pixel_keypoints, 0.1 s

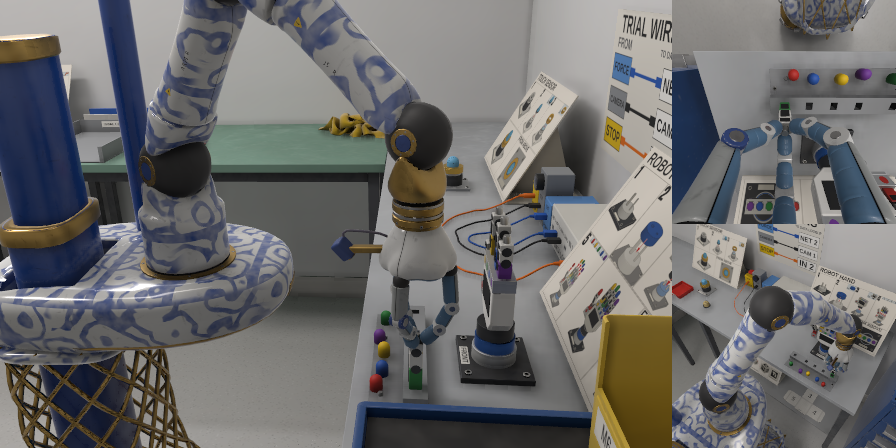R 102 137 748, 4 93 36, 60 -32 74, 9, tips 0 -11 147, 13 8 147, -10 7 148. Base. Camera 1311, -4 -93 -37

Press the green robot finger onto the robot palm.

R580531501575666506583655496t500506497i491495496m509494495 B500500500
